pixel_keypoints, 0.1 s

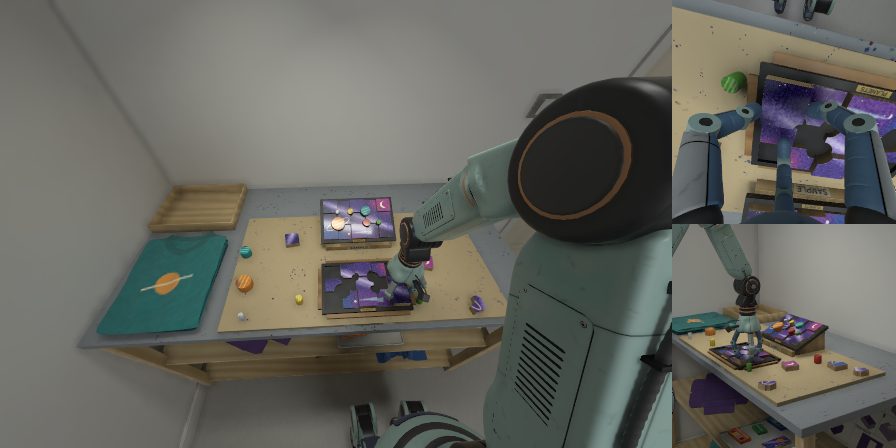R 188 190 677, 1 68 73, -96 -19 19, 53, tips 0 -36 146, 32 18 146, -26 15 146. Base. Camera 678, 0 -68 -74

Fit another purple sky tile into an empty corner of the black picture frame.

R569560502570595504551588500t500503499i497496499m500500500 B500500500
